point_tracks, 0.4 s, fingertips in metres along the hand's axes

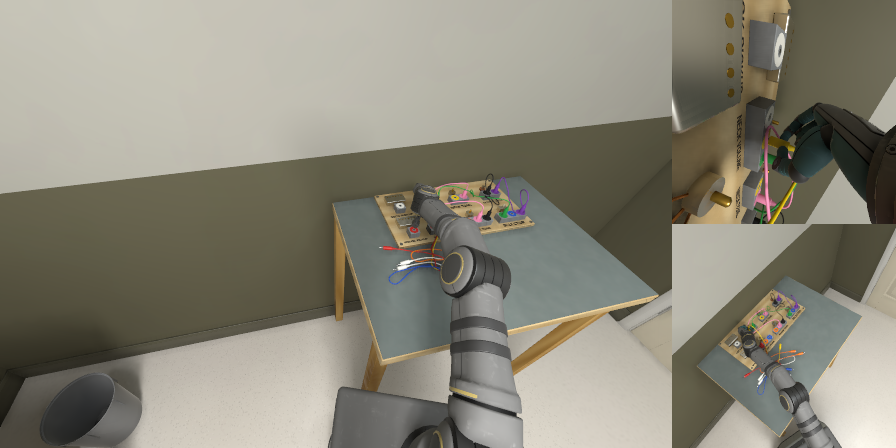R 322 -93 938, 71 15 68, -42 -69 59, 1, tips 11 29 89, 15 47 92, 5 38 52. Base. Camera 654, 0 -70 -71
0: (410.9, 187.2, 0.856)
1: (431.3, 197.7, 0.932)
2: (427.5, 193.8, 0.945)
3 thumb: (0.011, 0.029, 0.089)
4 index: (0.015, 0.047, 0.092)
5 middle: (0.005, 0.038, 0.052)
base: (0.000, 0.000, 0.000)

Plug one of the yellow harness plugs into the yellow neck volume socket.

0: (410.5, 190.4, 0.864)
1: (430.6, 200.6, 0.940)
2: (427.0, 196.9, 0.952)
3 thumb: (0.018, 0.050, 0.076)
4 index: (0.020, 0.026, 0.075)
